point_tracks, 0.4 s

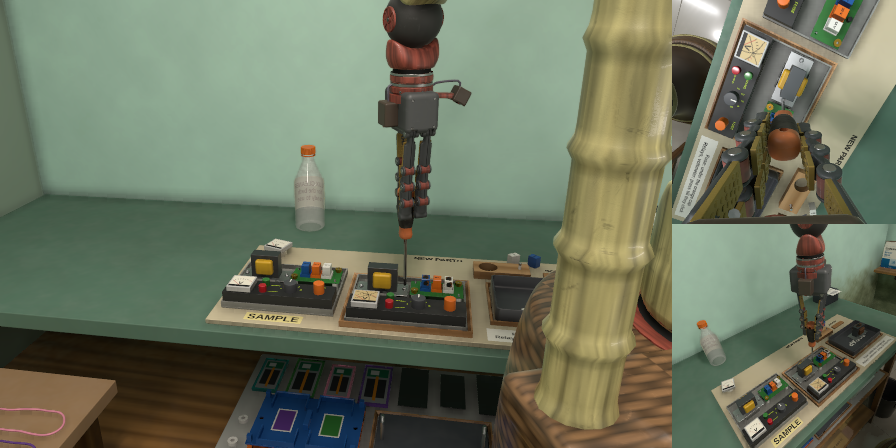R 115 -34 931, 2 93 37, -29 -35 89, 26. Base. Camera 1375, -1 -93 -37
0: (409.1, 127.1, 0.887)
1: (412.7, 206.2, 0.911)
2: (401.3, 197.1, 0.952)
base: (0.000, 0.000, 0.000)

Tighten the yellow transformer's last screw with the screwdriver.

0: (408.2, 127.5, 0.887)
1: (416.8, 203.3, 0.925)
2: (394.7, 200.6, 0.938)
